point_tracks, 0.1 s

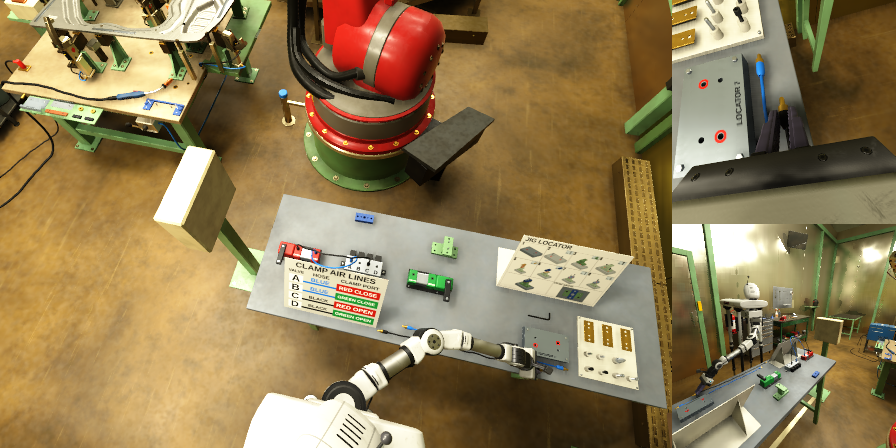R 824 592 1451, 69 44 58, -24 89 -39, 13. Base. Camera 1615, -2 -40 -92
0: (524.9, 361.3, 1.382)
1: (536.1, 363.4, 1.458)
2: (536.0, 371.8, 1.445)
base: (0.000, 0.000, 0.000)

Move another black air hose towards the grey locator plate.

0: (524.5, 360.9, 1.386)
1: (536.0, 364.5, 1.458)
2: (535.9, 369.6, 1.451)
